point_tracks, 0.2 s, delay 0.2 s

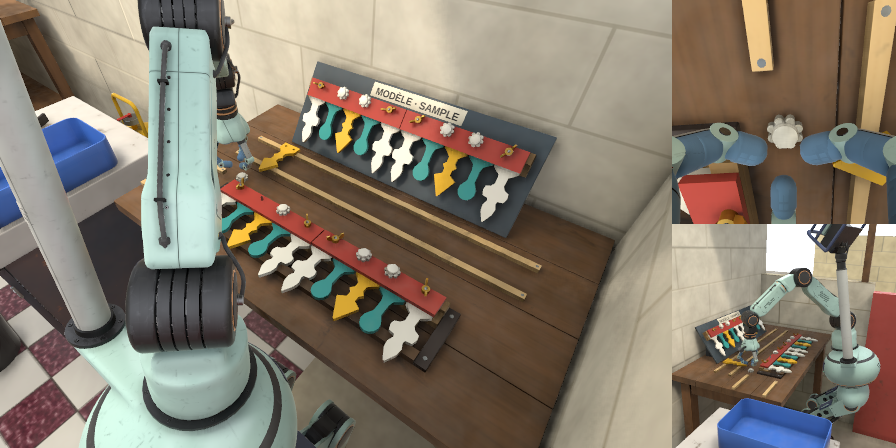R -260 -157 1040, 2 71 71, 95 -23 21, 26, tips 0 -21 132, 18 10 133, -18 10 133. Base. Camera 676, -2 -70 -71
0: (227.5, 123.8, 0.956)
1: (228.5, 165.7, 1.035)
2: (245.8, 162.2, 1.045)
3: (0.000, -0.021, 0.132)
4: (0.018, 0.010, 0.133)
5: (-0.018, 0.010, 0.133)
base: (0.000, 0.000, 0.000)

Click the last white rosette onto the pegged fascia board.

0: (228.1, 125.1, 0.957)
1: (229.1, 166.7, 1.037)
2: (246.2, 163.4, 1.047)
